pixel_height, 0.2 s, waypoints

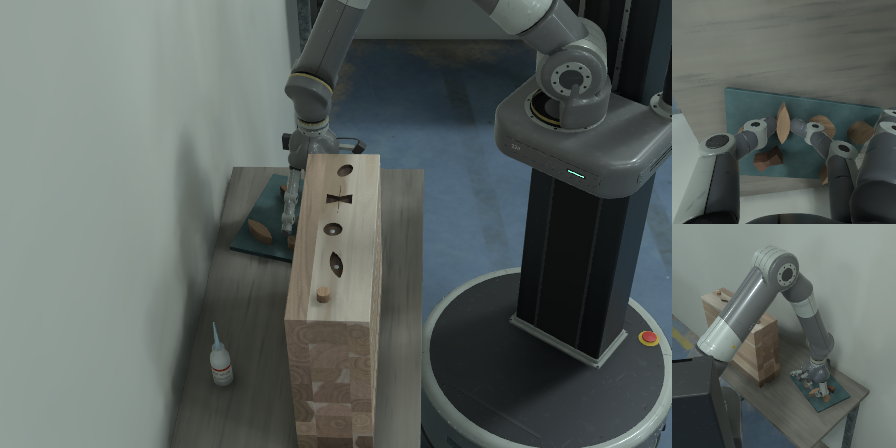R -97 1403 1628, -1 100 -5, -23 -5 -97, 16, tips 0 -22 175, 30 124 158, 0 18 177, -30 125 157. Base. Camera 1444, -3 67 74, 100 4 0

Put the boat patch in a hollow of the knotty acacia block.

R316198041500500500484t500519492i500491507m500473486r500490508 B500500500
